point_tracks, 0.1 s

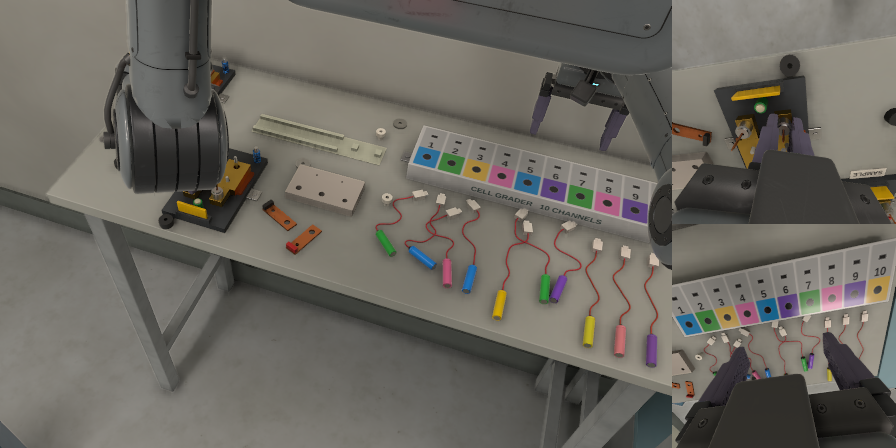R 359 -142 953, -2 64 77, 94 27 -19, 94. L -248 -74 1055, -3 63 77, -78 -49 38, 17. Base. Camera 819, 2 -64 -77
0: (596.7, 64.7, 0.861)
1: (532.1, 121.3, 0.964)
2: (607.9, 139.1, 0.942)
10: (176.4, 126.1, 0.962)
11: (180.9, 174.5, 1.062)
12: (196.1, 184.7, 1.048)
base: (0.000, 0.000, 0.000)

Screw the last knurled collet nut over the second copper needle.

0: (596.8, 64.6, 0.860)
1: (532.3, 121.2, 0.964)
2: (608.0, 139.0, 0.941)
10: (176.6, 126.3, 0.963)
11: (182.5, 174.4, 1.063)
12: (195.0, 184.9, 1.048)
